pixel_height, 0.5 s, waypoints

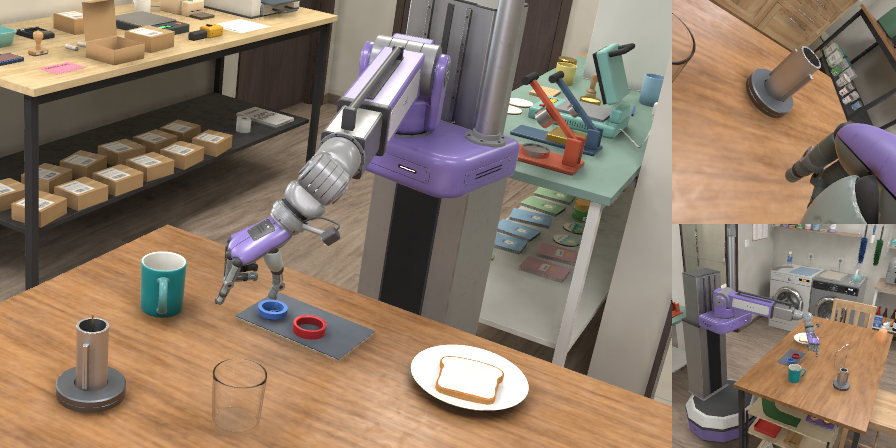R -58 752 1421, -5 99 11, -91 0 -42, 49, tips 15 1 122, 16 94 121, 6 36 86, -9 31 78, -18 32 70. Base. Camera 868, 5 39 92, 99 -12 0

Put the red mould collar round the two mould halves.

R316300070487560498499t500500500i500499500m500500500r500500499l500500501
